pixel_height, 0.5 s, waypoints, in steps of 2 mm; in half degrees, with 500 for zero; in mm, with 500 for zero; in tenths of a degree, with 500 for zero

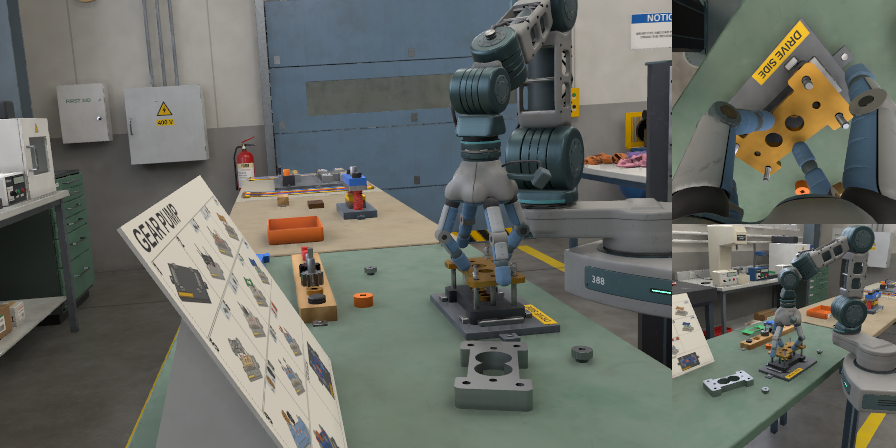R 216 235 1027, 0 100 5, -100 0 -10, 37, tips 0 -28 156, 98 0 155, 0 28 156, -109 0 150. Base. Camera 1177, -1 16 99, 100 6 0

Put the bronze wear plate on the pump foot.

R481265466500500500485t500538474i500500500m500446454r500500500 B500500500
